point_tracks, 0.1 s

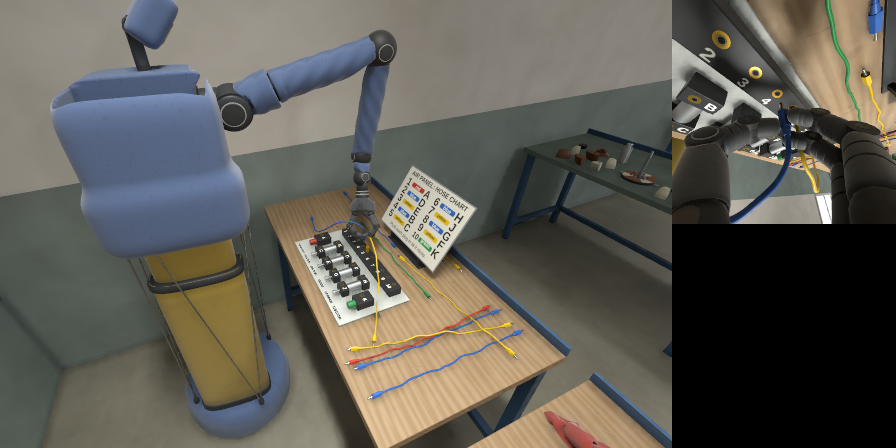R 123 60 1492, 3 100 8, 95 -1 -31, 4, tips 0 -15 159, 15 13 162, -15 9 160. Base. Camera 1847, -2 -82 -57
0: (362.0, 209.5, 1.483)
1: (360.1, 236.4, 1.496)
2: (365.3, 236.4, 1.488)
3: (0.000, -0.015, 0.159)
4: (0.015, 0.013, 0.162)
5: (-0.015, 0.009, 0.160)
base: (0.000, 0.000, 0.000)

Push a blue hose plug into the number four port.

0: (360.7, 210.2, 1.491)
1: (359.8, 237.1, 1.500)
2: (364.2, 237.0, 1.493)
3: (0.000, -0.014, 0.158)
4: (0.015, 0.009, 0.160)
5: (-0.015, 0.008, 0.159)
